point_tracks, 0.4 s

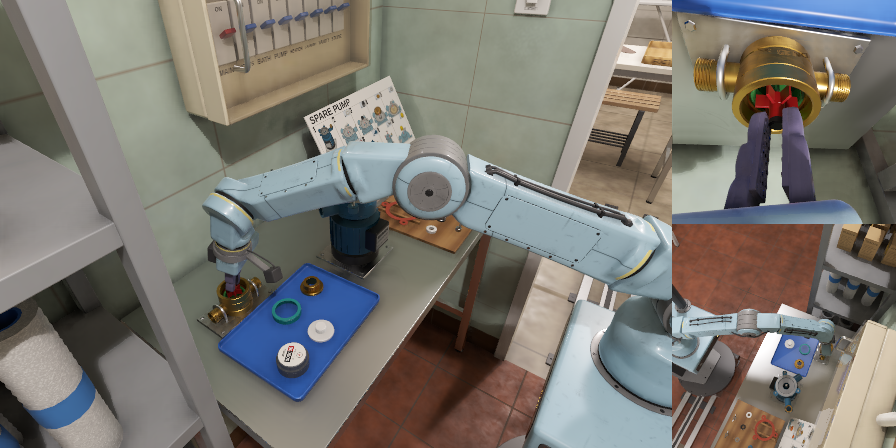R -207 118 784, -18 76 62, -25 57 -78, 10. Camera 625, -3 -81 -59
0: (232.0, 237.7, 0.710)
1: (234.2, 277.3, 0.796)
2: (227.3, 287.8, 0.772)

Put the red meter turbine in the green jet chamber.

0: (232.9, 242.2, 0.716)
1: (233.9, 282.7, 0.798)
2: (229.3, 289.8, 0.782)
